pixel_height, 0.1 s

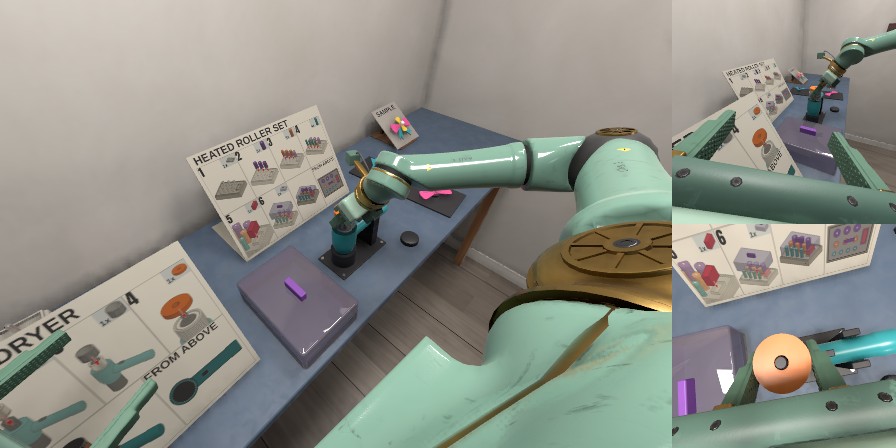R 18 464 487, -39 84 39, 70 -1 71, 51. L -263 335 108, 33 13 93, 91 23 -36, 110. Base. Camera 626, 0 71 70, 100 0 0

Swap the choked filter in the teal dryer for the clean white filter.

R343217156500500500490 L099367291 B500500500
